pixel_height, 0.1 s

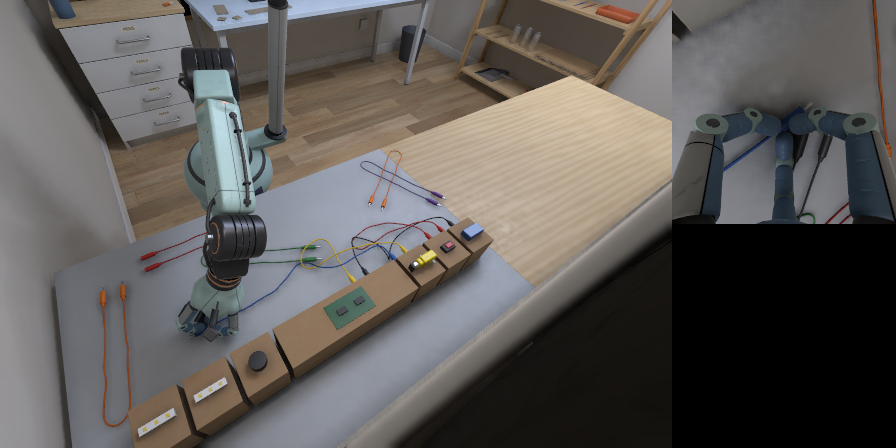R -226 630 228, -36 90 -26, -86 -21 46, 10, tips 0 -12 133, 13 7 133, -10 6 133. Base. Camera 636, 5 78 63, 100 -6 0

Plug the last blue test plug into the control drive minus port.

R207327002501500500490t500500499i495497500m503498500 B500500500
